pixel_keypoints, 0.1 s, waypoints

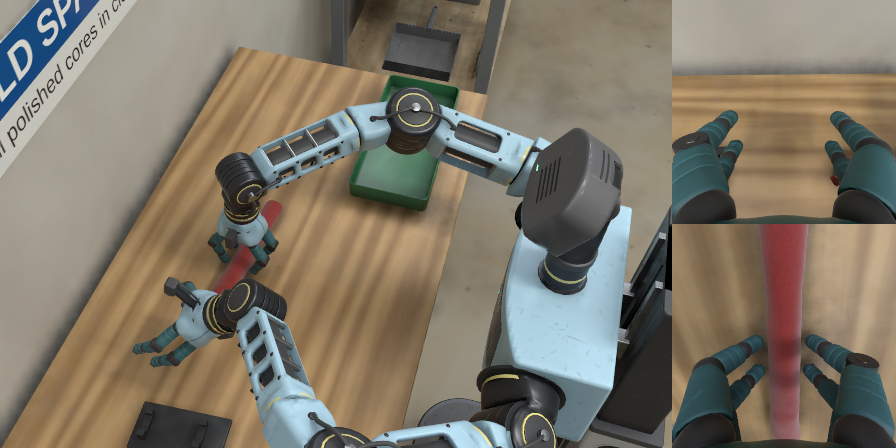R -171 58 1401, -8 59 81, 92 35 -17, 43, tips 18 -29 131, 19 30 131, -19 30 131, -19 -30 131. L -276 164 1217, -73 21 65, 31 -75 59, 96, tips 19 56 131, 19 -56 131, -19 -56 131, -19 56 131. Base. Camera 1156, 0 -62 -79

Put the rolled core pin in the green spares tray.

R406489502396539501420553502t500507500i500493500m500494500r500506500 L376636500346605501312697499t500500501i500500500m500500500r500500500 B500500500
